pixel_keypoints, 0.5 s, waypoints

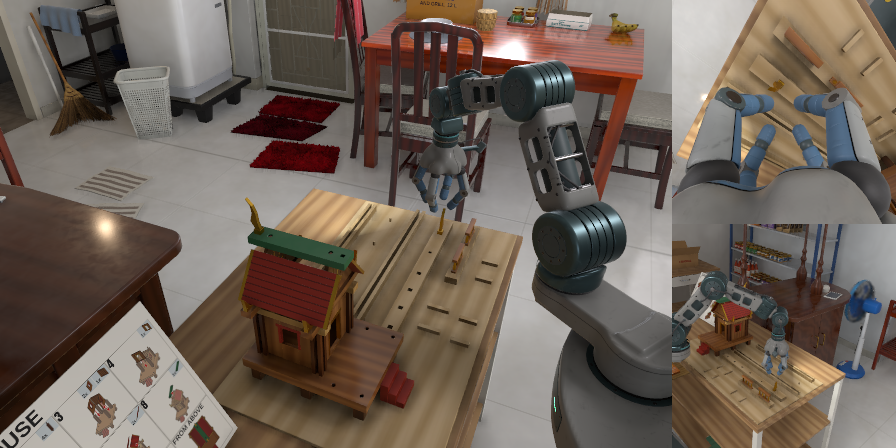R 259 -60 1363, 2 82 57, -51 50 -71, 43, tips 0 -31 157, 31 0 158, 0 31 158, -31 0 157. Base. Camera 870, -2 -82 -57

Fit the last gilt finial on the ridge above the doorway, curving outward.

R610432543609482543602503538t500500500i500500500m500501500r500500500 B500500500
